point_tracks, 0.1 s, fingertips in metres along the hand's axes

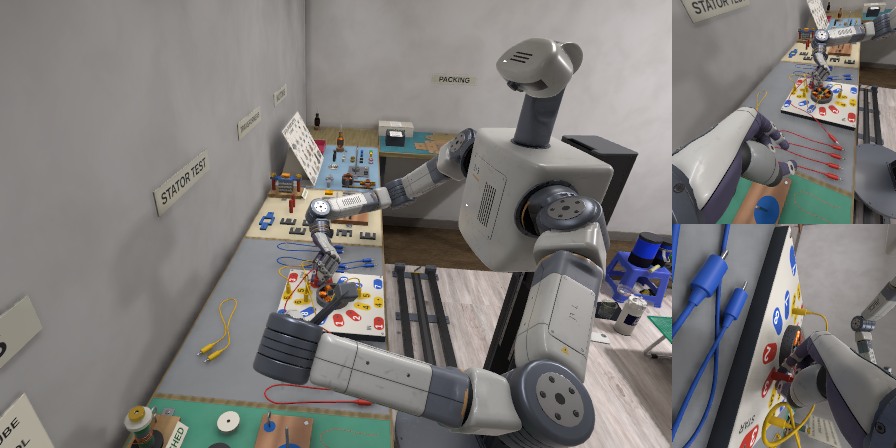R -57 168 1149, -46 86 -23, 82 30 -49, 0, tips 12 38 123, 16 59 126, 7 44 70, -10 41 62, -21 40 56. L -34 219 672, 38 63 68, 58 41 -70, 8, tips 15 -30 125, 15 -63 125, 6 -43 74, -10 -40 66, -22 -39 60. Base. Camera 744, 3 -88 -48
0: (334.3, 244.2, 1.177)
1: (313.3, 277.7, 1.154)
2: (318.6, 280.2, 1.144)
3 thumb: (0.012, 0.038, 0.123)
4 index: (0.016, 0.059, 0.126)
5 middle: (0.007, 0.044, 0.070)
6 ring: (-0.010, 0.041, 0.062)
7 little: (-0.021, 0.040, 0.056)
10: (283.8, 315.8, 0.590)
11: (320.1, 352.8, 0.662)
12: (311.4, 342.6, 0.682)
13 thumb: (0.015, -0.030, 0.125)
14 index: (0.015, -0.063, 0.125)
15 middle: (0.006, -0.043, 0.074)
16 ring: (-0.010, -0.040, 0.066)
17 little: (-0.022, -0.039, 0.060)
base: (0.000, 0.000, 0.000)

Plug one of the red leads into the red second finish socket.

0: (334.3, 243.3, 1.175)
1: (313.3, 276.9, 1.152)
2: (318.6, 279.4, 1.142)
3 thumb: (0.020, 0.073, 0.103)
4 index: (0.024, 0.020, 0.102)
5 middle: (0.007, 0.044, 0.067)
6 ring: (-0.010, 0.041, 0.059)
7 little: (-0.021, 0.040, 0.054)
10: (282.6, 316.0, 0.591)
11: (319.2, 353.0, 0.662)
12: (310.5, 342.6, 0.682)
14 index: (0.015, -0.064, 0.126)
15 middle: (0.006, -0.043, 0.075)
16 ring: (-0.010, -0.041, 0.066)
17 little: (-0.021, -0.039, 0.060)
